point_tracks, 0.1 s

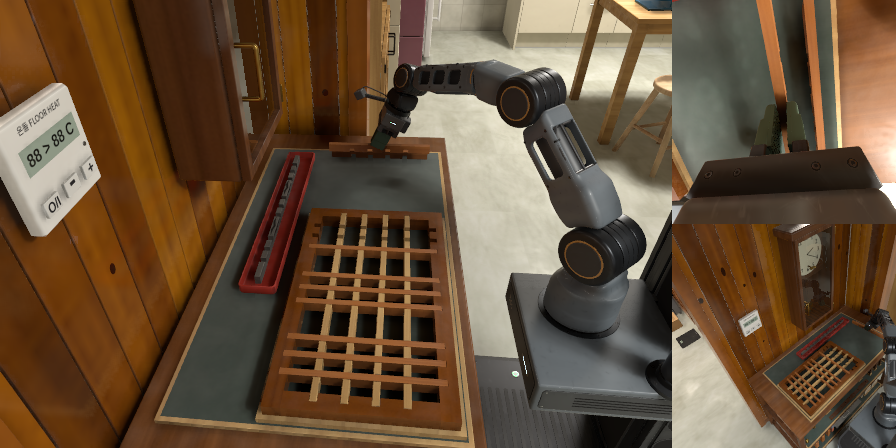R 114 -219 1311, -39 70 60, 11 -61 79, 11. Camera 1488, -3 -80 -61
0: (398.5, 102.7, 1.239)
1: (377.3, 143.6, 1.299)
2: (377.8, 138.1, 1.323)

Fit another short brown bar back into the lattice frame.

0: (398.4, 108.1, 1.199)
1: (376.7, 149.1, 1.263)
2: (377.1, 145.4, 1.279)
